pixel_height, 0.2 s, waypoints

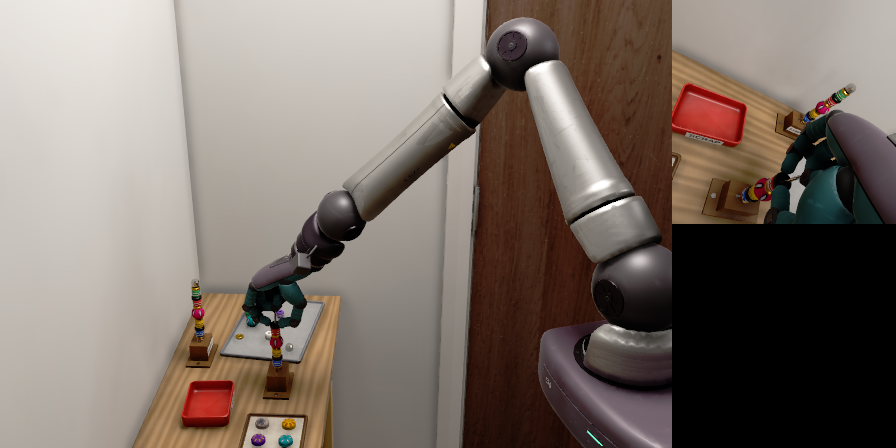R -111 712 1175, 0 100 -1, -95 0 33, 5, tips 18 32 107, 19 60 108, 7 44 69, -10 41 61, -22 40 55. Base. Camera 829, -1 41 91, 100 2 0

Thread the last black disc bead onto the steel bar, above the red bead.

R274326117500500500499t499500500i500499500m500500501r500500501l500499500
